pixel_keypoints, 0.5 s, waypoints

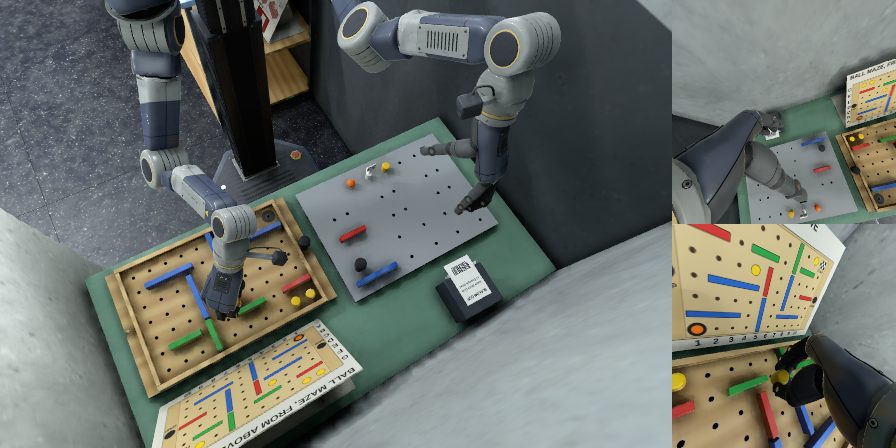R -232 181 898, -9 37 92, -29 88 -38, 15, tips 14 30 125, 24 60 125, 6 61 125, -10 43 56, -22 42 51. L 186 -76 667, -48 23 85, -55 -83 -8, 96, tips 15 12 123, 21 -106 124, 4 -106 125, -13 -107 122, -28 -104 102. Base. Camera 1035, 8 -38 -92

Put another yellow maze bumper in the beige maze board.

R342668464360670465353681472t502513496i499494498m501495498r500500500l500500500 L666392500 B500500500
